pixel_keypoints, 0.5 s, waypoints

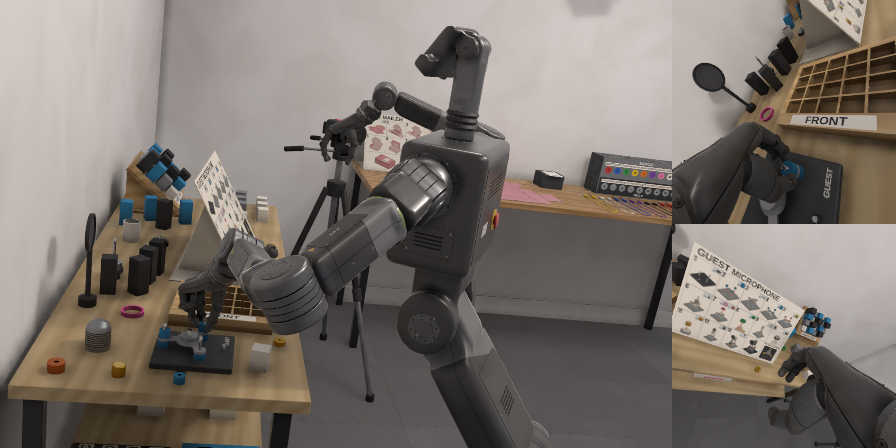R 4 -187 2040, -14 95 27, -95 -20 23, 45, tips 15 17 124, 24 77 125, 6 77 126, -10 41 66, -21 39 60. L -276 204 1486, -14 95 27, 75 28 -60, 13, tips 15 -30 124, 23 -58 125, 6 -58 125, -10 -43 56, -22 -42 51. Base. Camera 690, 14 -95 -27

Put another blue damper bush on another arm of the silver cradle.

R507339500512404500488398501i500500500r500500500l500500500 L373553493374638493361629493t500503500i500497500m500496500r500500500l501501501 B500500500
